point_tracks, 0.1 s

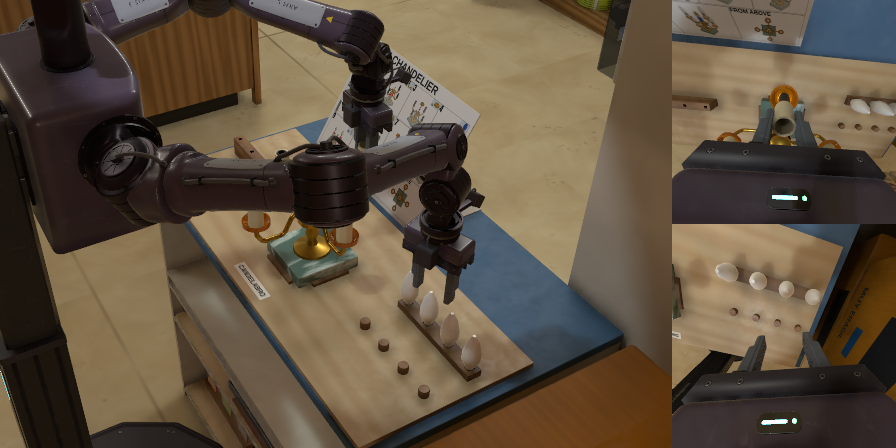R 165 108 1494, -2 78 63, 77 41 -49, 52. L 58 -143 1757, -2 78 62, 51 54 -67, 28. Base. Camera 2022, 1 -78 -62
0: (439.1, 232.1, 1.419)
1: (415.2, 277.4, 1.511)
2: (450.6, 296.3, 1.476)
10: (366.6, 98.9, 1.682)
11: (370.8, 157.1, 1.741)
12: (358.0, 145.4, 1.773)
base: (0.000, 0.000, 0.000)

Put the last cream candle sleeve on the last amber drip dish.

0: (439.0, 232.1, 1.419)
1: (415.2, 277.5, 1.511)
2: (450.6, 296.4, 1.476)
10: (366.0, 107.0, 1.695)
11: (366.5, 161.2, 1.763)
12: (361.1, 156.3, 1.776)
